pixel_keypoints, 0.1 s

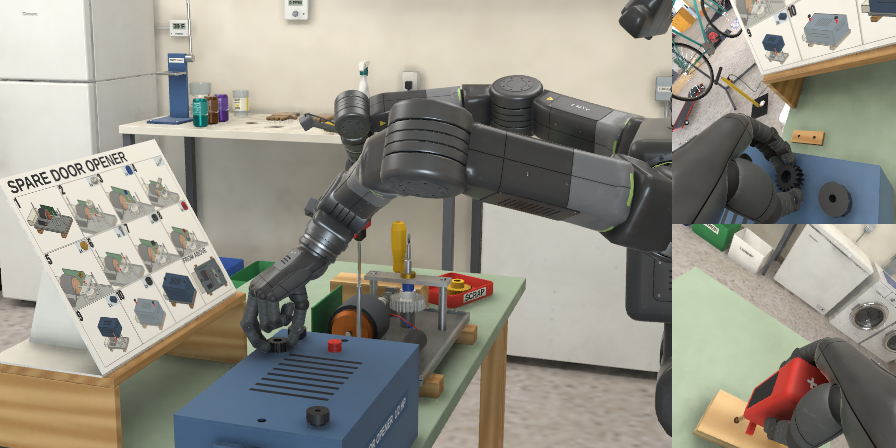R 48 -42 2004, -4 97 26, 38 -22 90, 36, tips 14 21 124, 23 72 125, 6 72 125, -11 43 56, -22 42 50. L -84 165 1413, 0 97 22, 94 -8 34, 25, tips 15 -25 124, 24 -65 125, 6 -66 125, -10 -41 65, -21 -39 59. Base. Camera 630, 0 -98 -22

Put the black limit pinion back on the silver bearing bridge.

R526379500520470503527463496t503528492i499486497m500485495r500499500l500500500 L439550500450669498431672502t503471489i498513496m499512495r500500497l501500497 B500500500
